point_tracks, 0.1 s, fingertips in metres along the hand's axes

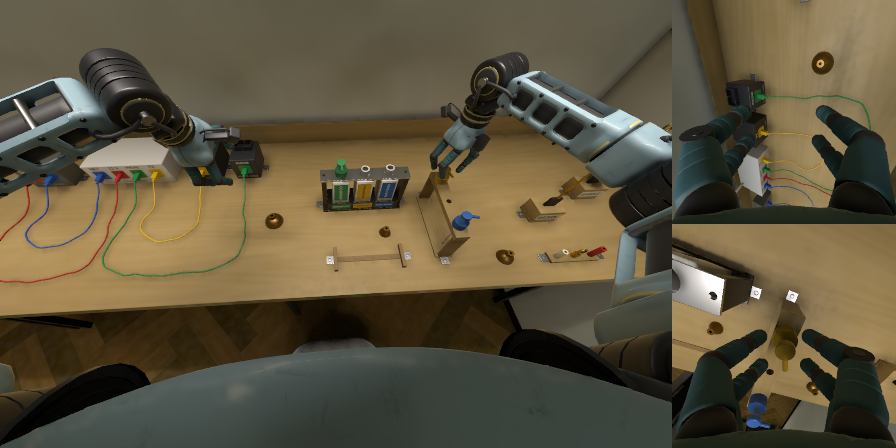R 296 -152 597, 0 53 85, 91 -35 22, 35, tips 18 -25 131, 19 26 131, -19 27 131, -19 -27 131. L -255 -133 491, -2 12 99, 5 99 -11, 66, tips 19 41 131, 19 -42 131, -19 -42 131, -19 41 131. Base. Camera 598, 0 -53 -85
0: (469.2, 125.4, 0.495)
1: (437.8, 169.0, 0.591)
2: (454.4, 163.0, 0.603)
3 thumb: (0.018, -0.025, 0.131)
4 index: (0.019, 0.026, 0.131)
5 middle: (-0.019, 0.027, 0.131)
6 ring: (-0.019, -0.027, 0.131)
10: (182.7, 134.6, 0.372)
11: (218.5, 181.4, 0.486)
12: (218.7, 143.6, 0.496)
13 thumb: (0.019, 0.041, 0.131)
14 index: (0.019, -0.042, 0.131)
15 middle: (-0.019, -0.042, 0.131)
16 ring: (-0.019, 0.041, 0.131)
base: (0.000, 0.000, 0.000)

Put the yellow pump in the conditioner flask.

0: (464.0, 134.7, 0.515)
1: (435.6, 174.8, 0.612)
2: (449.3, 169.8, 0.622)
3 thumb: (0.019, -0.020, 0.131)
4 index: (0.019, 0.021, 0.131)
5 middle: (-0.019, 0.022, 0.131)
6 ring: (-0.019, -0.022, 0.131)
10: (182.8, 134.6, 0.372)
11: (218.6, 181.3, 0.486)
12: (218.8, 143.7, 0.496)
13 thumb: (0.019, 0.042, 0.132)
15 middle: (-0.019, -0.041, 0.131)
